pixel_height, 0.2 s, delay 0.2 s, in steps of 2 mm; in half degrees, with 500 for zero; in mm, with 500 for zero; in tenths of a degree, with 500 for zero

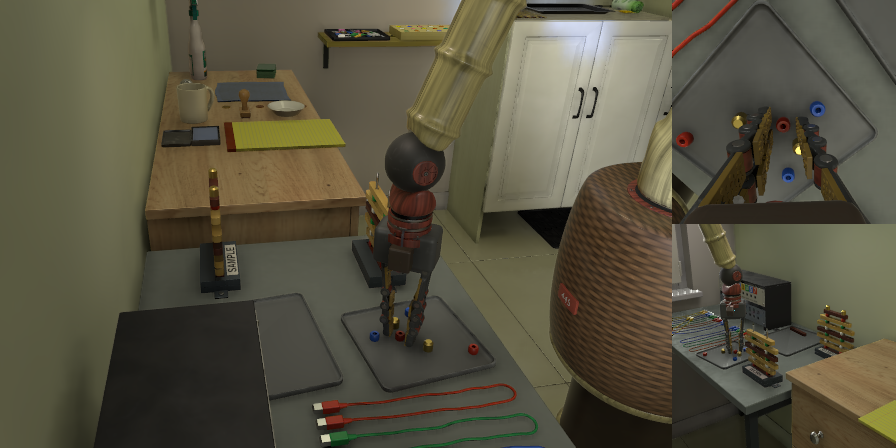R 119 573 756, 1 100 1, -93 1 36, 26. Base. Camera 1384, 1 46 89, 100 -3 0

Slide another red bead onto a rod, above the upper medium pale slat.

R399326404499500501474 B500500500
